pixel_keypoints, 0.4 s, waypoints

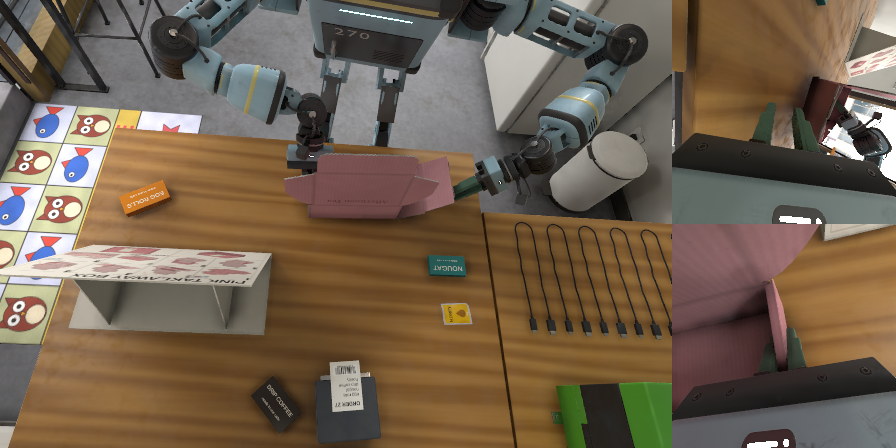R -67 -78 974, -5 89 46, -100 -1 -9, 9. L 316 -81 1000, -82 40 40, -54 -33 -77, 25. Base. Camera 889, 8 -41 -91

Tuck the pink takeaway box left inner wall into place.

R474386505477454503468454503 L661423504615449504620459503 B500500500
